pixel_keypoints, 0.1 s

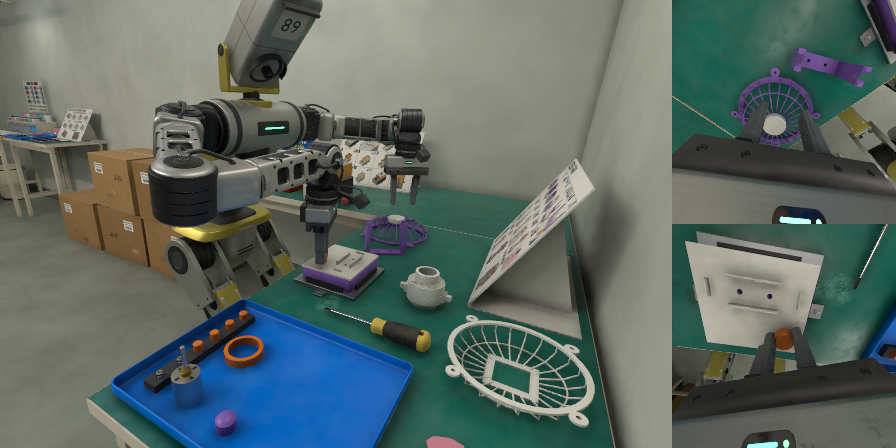R -31 68 751, -3 94 34, -15 33 -93, 24. L 185 -67 953, -3 95 32, -100 -1 -6, 44. Base. Camera 375, 3 -94 -33

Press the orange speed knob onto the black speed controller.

R486469502486545487484551517 B500500500
